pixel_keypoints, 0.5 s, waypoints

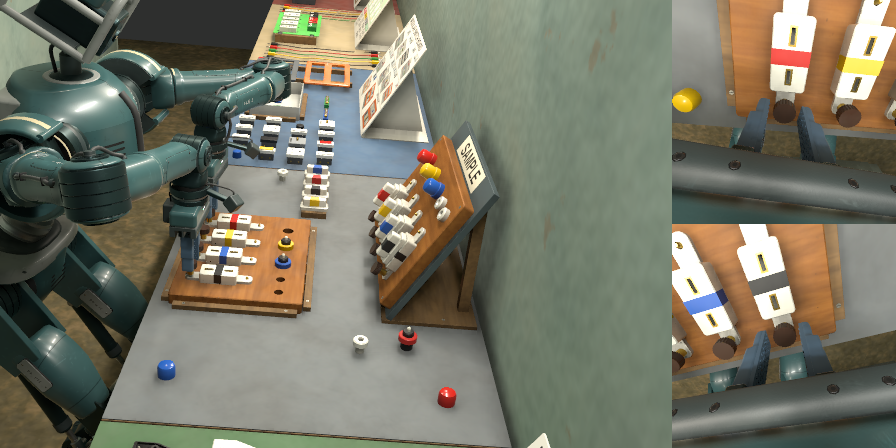R -265 64 1421, -8 88 46, -7 46 -89, 32. L -261 -34 1607, -8 88 46, -14 45 -88, 32. Base. Camera 1595, 8 -88 -46

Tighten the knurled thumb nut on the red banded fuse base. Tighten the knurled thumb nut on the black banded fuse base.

R354463501356544495353558506 L374394500372479505375469495 B500500500
